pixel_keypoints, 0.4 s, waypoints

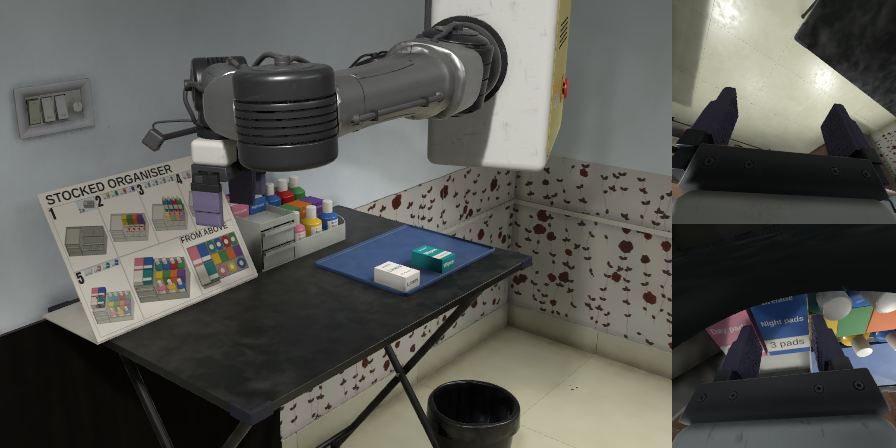R -210 -77 1959, 0 94 33, 67 -25 70, 56. L -155 -25 1168, 1 94 33, 32 -31 89, 94. Base. Camera 1467, -1 -94 -33

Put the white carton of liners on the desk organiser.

R411372497400451495426440498 L386348500407455500373490500 B500500500
